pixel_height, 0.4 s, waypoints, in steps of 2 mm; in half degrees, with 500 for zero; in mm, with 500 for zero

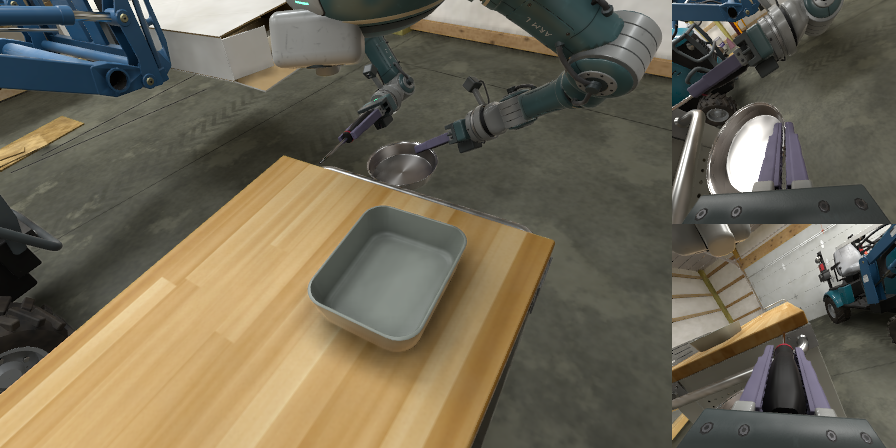R -33 468 755, -56 0 -83, -72 50 49, 30. L 123 526 762, -67 58 47, 73 35 59, 4. Camera 1395, -9 69 72, 99 14 0

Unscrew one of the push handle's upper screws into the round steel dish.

R350144451500500500470 L421156422501499501496
